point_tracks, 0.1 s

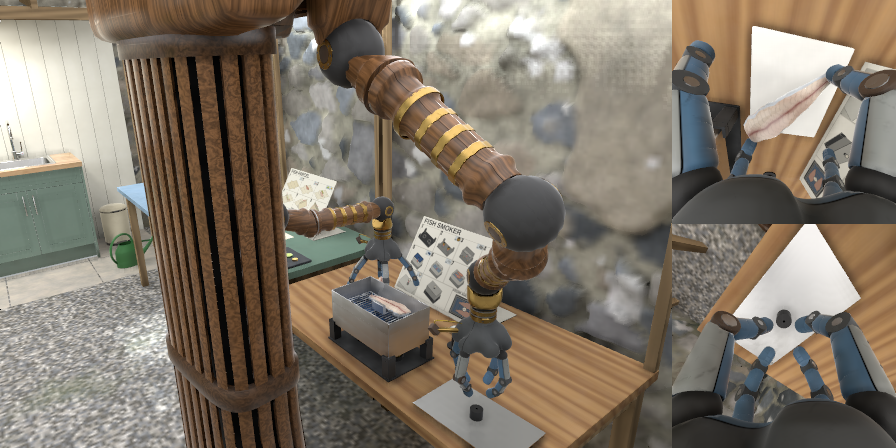R 342 383 1175, 4 95 32, 80 -22 56, 49, tips 0 -35 179, 35 0 179, 0 34 179, -34 0 179. L 168 214 1743, 4 94 33, -2 -33 95, 150, tips 0 86 179, 120 0 175, 0 -83 179, -118 0 176. Base. Camera 862, -4 -95 -32
0: (480.2, 339.0, 1.137)
1: (468.0, 388.4, 1.156)
2: (486.3, 376.8, 1.195)
3: (0.000, -0.035, 0.179)
4: (0.035, 0.000, 0.179)
5: (0.000, 0.034, 0.179)
6: (-0.034, 0.000, 0.179)
10: (381.7, 252.0, 1.704)
11: (379.7, 273.1, 1.824)
12: (384.9, 294.2, 1.663)
13: (0.000, 0.086, 0.179)
14: (0.120, 0.000, 0.175)
15: (0.000, -0.083, 0.179)
16: (-0.118, 0.000, 0.176)
base: (0.000, 0.000, 0.000)

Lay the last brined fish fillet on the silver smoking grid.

0: (480.2, 339.0, 1.137)
1: (468.0, 388.4, 1.156)
2: (486.3, 376.7, 1.195)
3: (0.000, -0.034, 0.179)
5: (0.000, 0.035, 0.179)
10: (381.6, 239.2, 1.684)
11: (379.3, 262.5, 1.796)
12: (384.9, 280.6, 1.648)
13: (0.000, 0.073, 0.180)
14: (0.115, 0.000, 0.177)
15: (0.000, -0.062, 0.179)
16: (-0.115, 0.000, 0.177)
